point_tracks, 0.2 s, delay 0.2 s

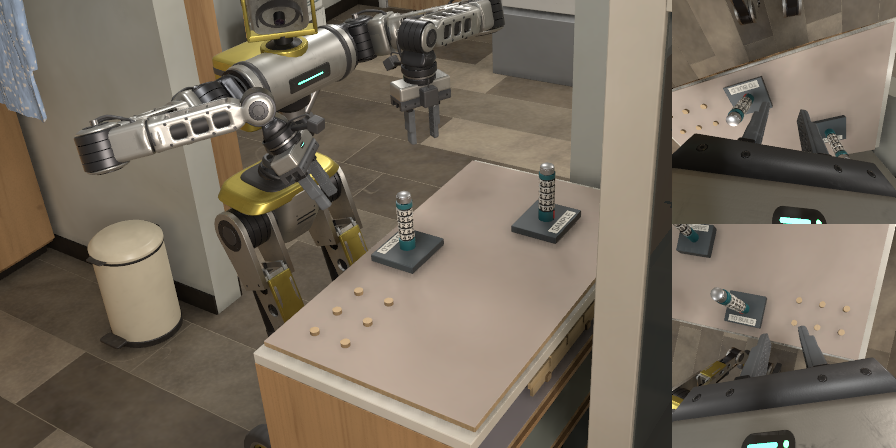R -18 -53 1735, 58 75 33, -22 53 -82, 40. L 176 -181 1897, 10 85 52, 91 -30 30, 40. Base. Camera 1080, -10 -85 -52
0: (286.7, 144.1, 1.695)
1: (329.0, 186.4, 1.759)
2: (321.7, 202.7, 1.710)
10: (418.7, 77.9, 1.834)
11: (435.0, 129.2, 1.906)
12: (409.1, 137.1, 1.888)
base: (0.000, 0.000, 0.000)

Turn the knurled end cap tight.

done
